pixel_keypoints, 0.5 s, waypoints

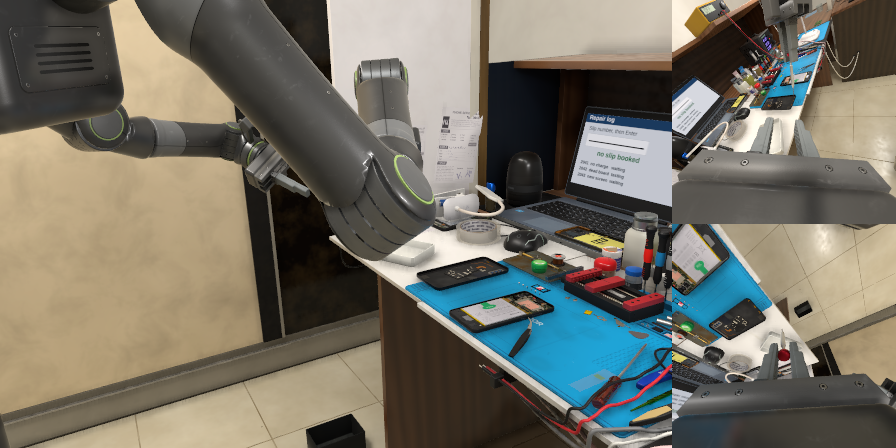R 84 -44 918, 10 75 65, -99 5 9, 15. L -52 -80 1076, 81 45 -37, -58 72 -38, 30. Camera 428, -7 -95 -31

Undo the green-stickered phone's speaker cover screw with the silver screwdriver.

R516367541523440558517451544 L427401500465451500480425500
